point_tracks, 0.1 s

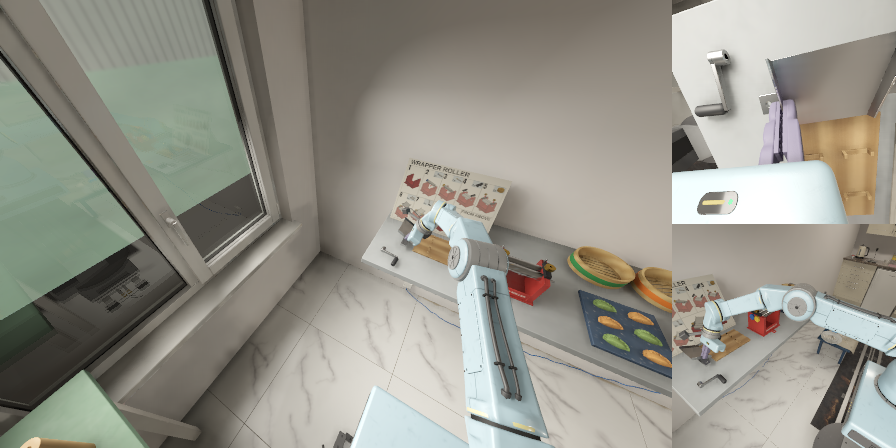R 310 55 960, -38 47 80, 52 -60 61, 1. Base. Camera 749, 0 -74 -67
0: (427.0, 222.5, 0.864)
1: (406.5, 237.4, 0.953)
2: (408.1, 234.3, 0.966)
base: (0.000, 0.000, 0.000)

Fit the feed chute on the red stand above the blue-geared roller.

0: (440.7, 220.0, 0.828)
1: (419.6, 235.3, 0.922)
2: (421.9, 232.7, 0.933)
